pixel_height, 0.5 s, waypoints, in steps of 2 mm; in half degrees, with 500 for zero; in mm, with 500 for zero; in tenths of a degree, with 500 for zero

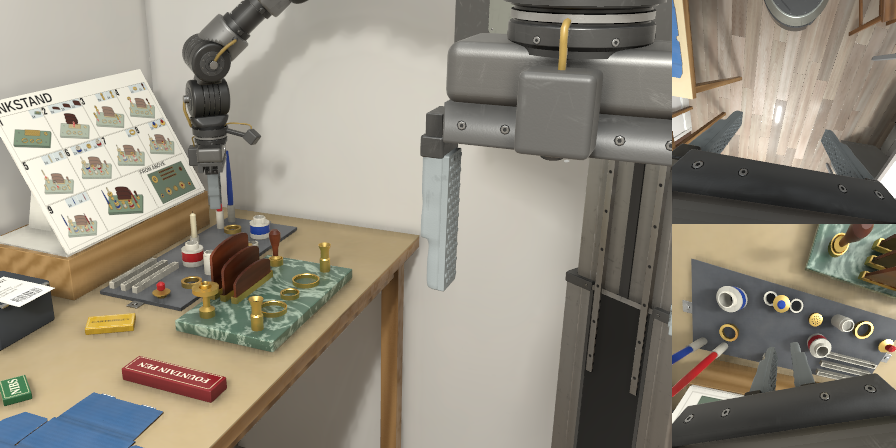R -248 481 1470, 1 100 -1, 7 -1 -100, 20. L 109 164 359, 0 100 0, 89 1 -45, 110. Base. Camera 1398, 0 34 94, 100 1 0

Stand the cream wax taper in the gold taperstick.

R190198453501512500500 L555283617 B500500500
